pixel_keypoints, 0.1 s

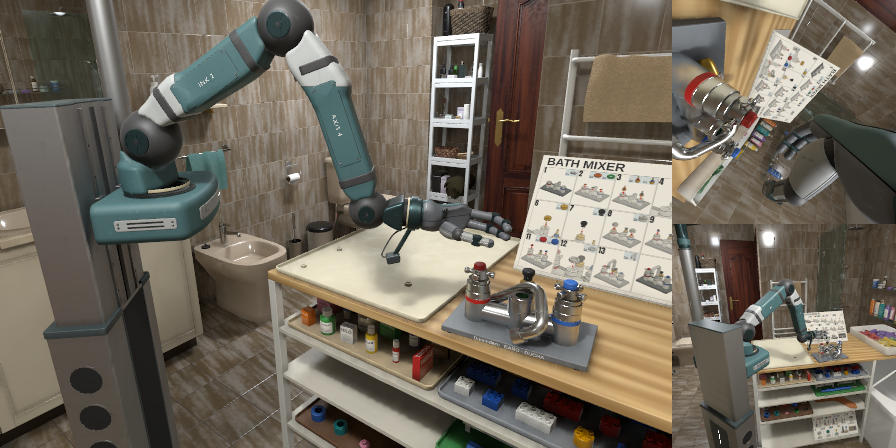R 286 23 809, 69 35 -64, 73 -30 62, 43, tips 15 18 124, 24 76 125, 6 76 125. Base. Camera 1359, -4 -95 -31

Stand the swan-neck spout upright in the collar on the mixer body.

R603478493649520491666511496t500500500i500501500m500500500 B500500500
